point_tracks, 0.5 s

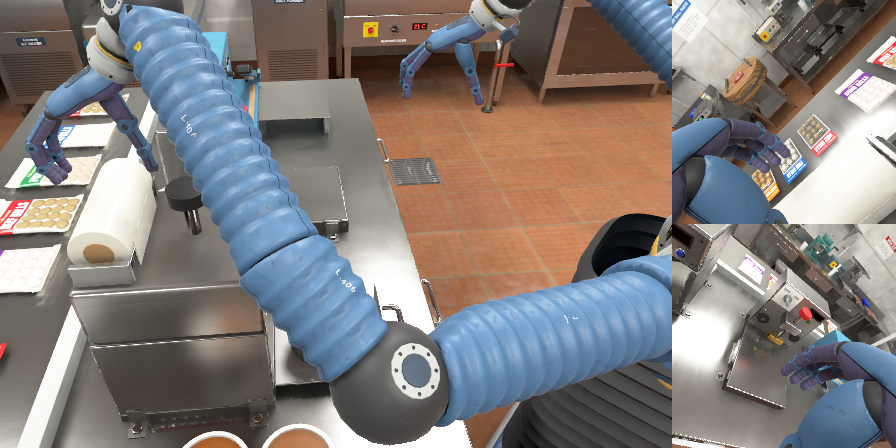R 207 -249 1043, 0 77 64, -96 -17 21, 116, tips 15 -27 139, 23 111 142, 6 111 142, -11 112 137. L -313 -81 738, 1 78 63, 100 -6 7, 102, tips 15 17 142, 23 -100 142, 6 -100 143, -10 -101 138. Camera 1637, 0 -78 -63
0: (450.4, 32.3, 0.966)
1: (478.0, 98.5, 1.028)
2: (407.1, 90.0, 1.057)
3: (0.015, -0.027, 0.139)
4: (0.023, 0.111, 0.142)
5: (0.006, 0.111, 0.142)
6: (-0.011, 0.112, 0.137)
10: (79.2, 81.2, 0.663)
11: (151.1, 161.6, 0.742)
12: (60.0, 166.4, 0.734)
13: (0.015, 0.017, 0.142)
14: (0.023, -0.100, 0.142)
15: (0.006, -0.100, 0.143)
16: (-0.010, -0.101, 0.138)

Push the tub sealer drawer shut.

0: (456.8, 99.1, 0.946)
1: (483.8, 156.7, 1.023)
2: (412.3, 158.7, 1.019)
10: (148.7, 47.2, 0.645)
11: (220.0, 133.1, 0.725)
12: (116.3, 138.2, 0.716)
13: (0.015, 0.027, 0.139)
14: (0.023, -0.111, 0.142)
15: (0.006, -0.111, 0.143)
16: (-0.010, -0.112, 0.137)
